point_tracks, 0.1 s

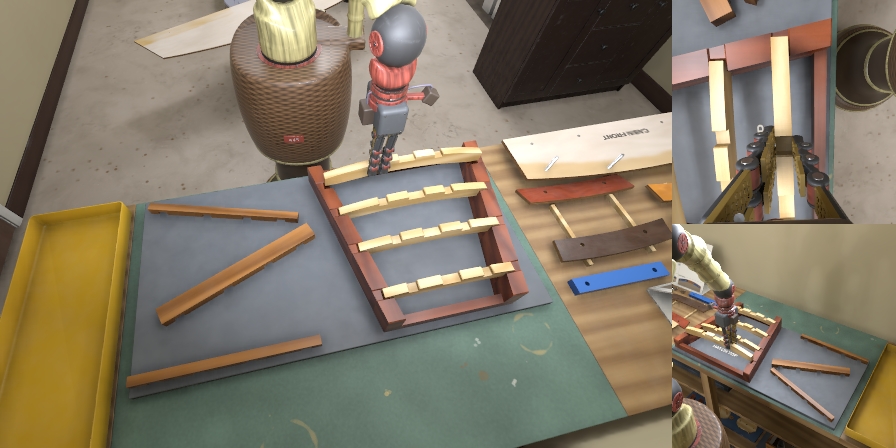R 89 -136 730, -1 51 86, -22 -84 50, 17. Base. Camera 684, 1 -51 -86
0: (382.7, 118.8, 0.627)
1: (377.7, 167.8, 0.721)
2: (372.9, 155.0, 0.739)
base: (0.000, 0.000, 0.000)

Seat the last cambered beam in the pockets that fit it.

0: (381.9, 119.4, 0.629)
1: (376.7, 166.5, 0.725)
2: (373.2, 156.9, 0.739)
